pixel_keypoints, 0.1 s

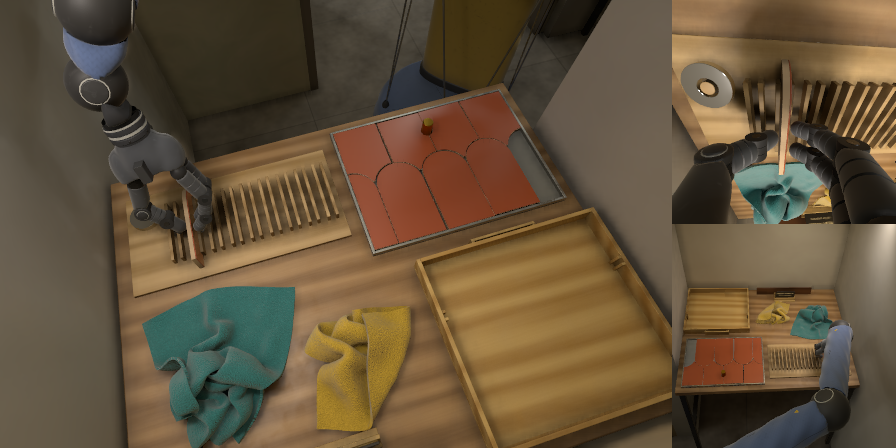R -263 -8 744, 22 70 68, 95 -31 0, 14, tips 0 -19 176, 15 18 178, -15 18 178. Base. Camera 711, -3 -43 -90

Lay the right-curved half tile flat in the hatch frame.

R317414502342497502363488502t500500500i500501499m500500500 B500500500
